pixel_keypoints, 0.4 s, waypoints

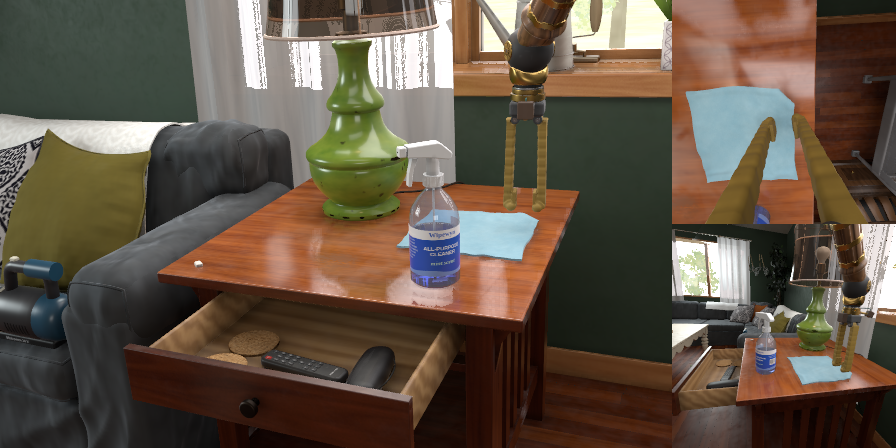R 407 -50 1558, 6 94 33, 94 6 -33, 33. Camera 1188, -7 -94 -33

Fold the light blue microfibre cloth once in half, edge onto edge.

R694381503682460504704463503
